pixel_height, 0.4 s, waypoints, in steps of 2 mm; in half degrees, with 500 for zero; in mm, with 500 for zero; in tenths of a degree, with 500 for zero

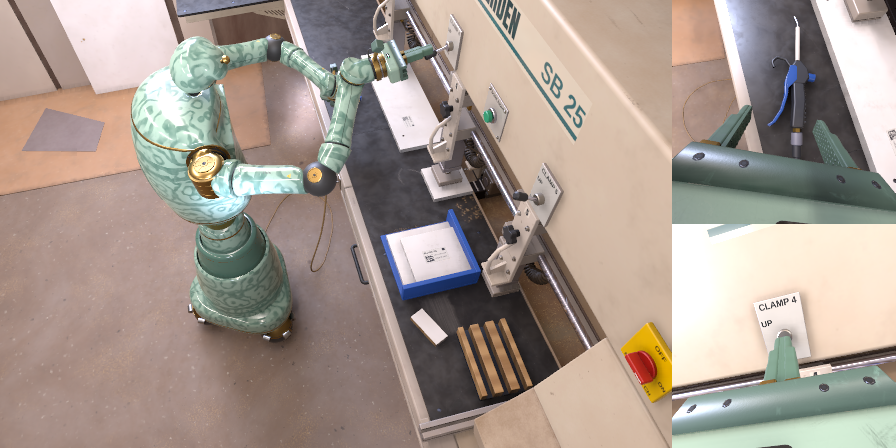R 207 906 1191, 96 -18 22, 23 0 -97, 0. L -36 1385 1540, 13 82 56, 97 0 -22, 85. Base. Camera 2379, -3 82 58, 100 4 0

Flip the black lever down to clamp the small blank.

R428052732500500501500 L340099497 B500500500
